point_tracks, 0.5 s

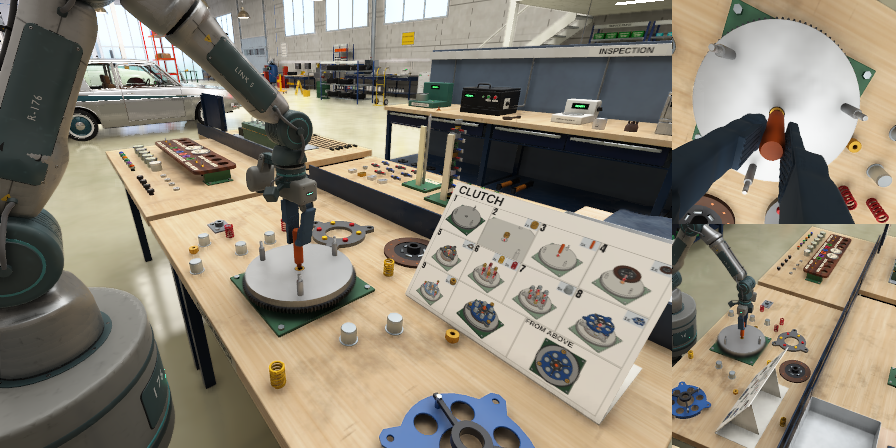R -95 32 806, 0 91 42, -70 -30 65, 20. Base. Camera 494, -1 -91 -42
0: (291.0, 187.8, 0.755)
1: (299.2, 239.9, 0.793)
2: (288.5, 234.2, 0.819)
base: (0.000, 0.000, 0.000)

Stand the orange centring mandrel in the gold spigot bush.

0: (291.6, 195.9, 0.762)
1: (297.0, 245.6, 0.806)
2: (291.6, 242.7, 0.820)
